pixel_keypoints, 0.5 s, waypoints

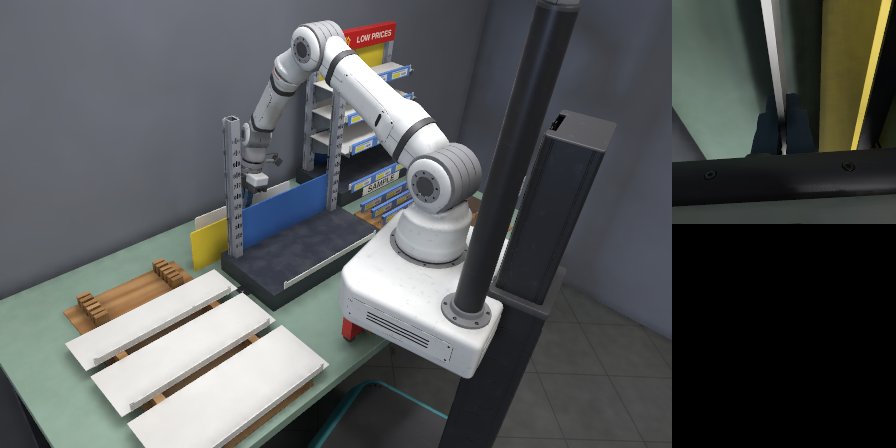R -266 -47 1523, -22 88 43, 70 45 -55, 4. Base. Camera 937, 8 -82 -57

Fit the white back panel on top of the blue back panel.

R416318421408381423411384426 B500500500
